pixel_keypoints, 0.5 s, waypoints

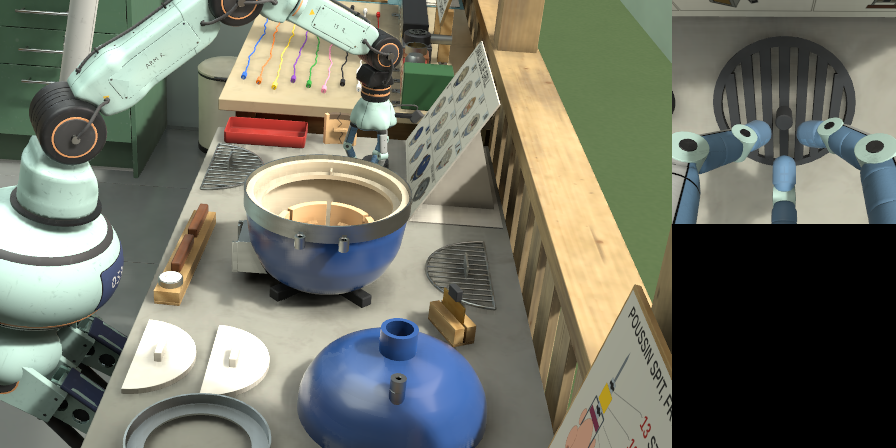R 71 -127 2085, -6 88 46, -54 36 -76, 23, tips 0 -19 146, 16 10 146, -17 10 146. Base. Camera 901, 6 -89 -46

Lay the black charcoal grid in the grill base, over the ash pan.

R536357509537430510525441508t500500500i501500500m500500500 B501500500
